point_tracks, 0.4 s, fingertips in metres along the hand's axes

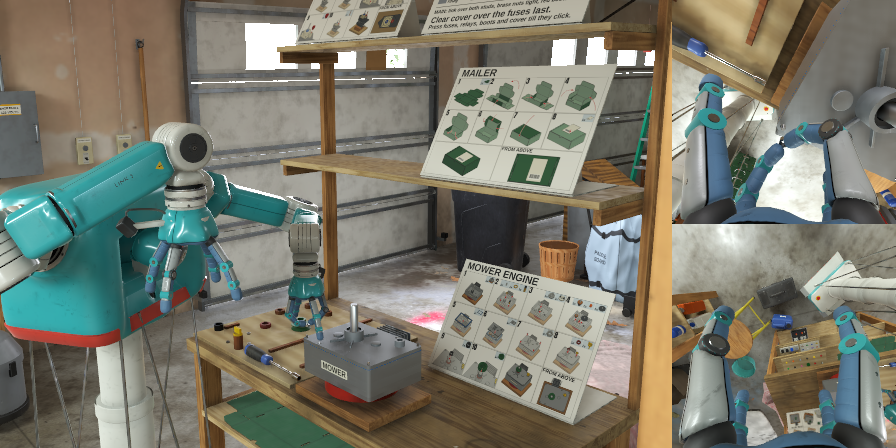R -214 98 1024, 2 98 22, 32 -21 92, 126, tips 0 -73 123, 72 0 123, 0 72 123, -72 0 123. L -68 241 1623, 2 98 21, 91 -10 39, 5, tips 0 9 110, 82 0 119, 0 -10 110, -80 0 120. Base. Camera 751, -2 -98 -21
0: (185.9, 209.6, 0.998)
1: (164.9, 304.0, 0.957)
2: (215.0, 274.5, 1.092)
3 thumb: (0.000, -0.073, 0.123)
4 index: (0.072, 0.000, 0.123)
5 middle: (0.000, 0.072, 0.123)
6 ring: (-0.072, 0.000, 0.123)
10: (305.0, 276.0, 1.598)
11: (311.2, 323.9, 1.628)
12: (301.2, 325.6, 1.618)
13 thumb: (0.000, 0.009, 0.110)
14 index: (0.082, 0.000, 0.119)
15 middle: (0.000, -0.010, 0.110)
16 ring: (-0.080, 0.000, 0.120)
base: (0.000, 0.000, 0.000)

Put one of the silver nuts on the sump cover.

0: (185.7, 209.5, 0.998)
1: (164.7, 304.0, 0.957)
2: (214.8, 274.5, 1.092)
10: (304.9, 278.6, 1.601)
11: (310.2, 326.7, 1.629)
12: (302.3, 328.0, 1.621)
13 thumb: (0.000, 0.007, 0.108)
14 index: (0.083, 0.000, 0.119)
15 middle: (0.000, -0.005, 0.108)
